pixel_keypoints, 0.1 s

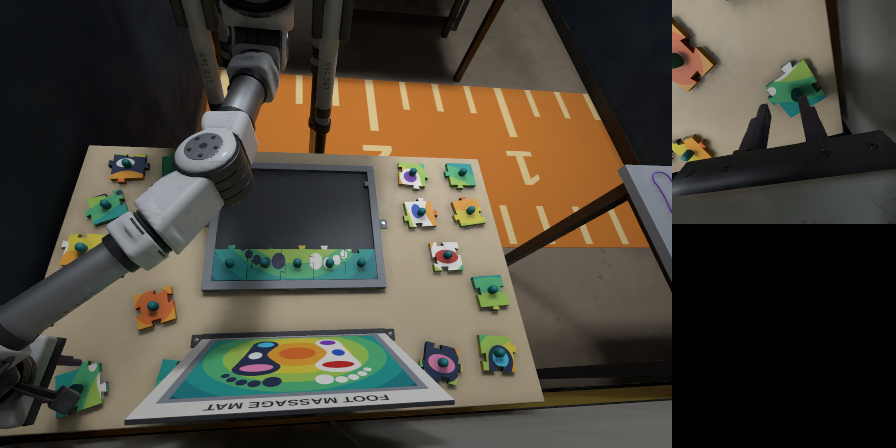R -436 248 540, -13 41 90, -7 90 -42, 36. Base. Camera 711, 12 -43 -89

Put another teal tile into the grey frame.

R171747504234716503219774502 B500500500
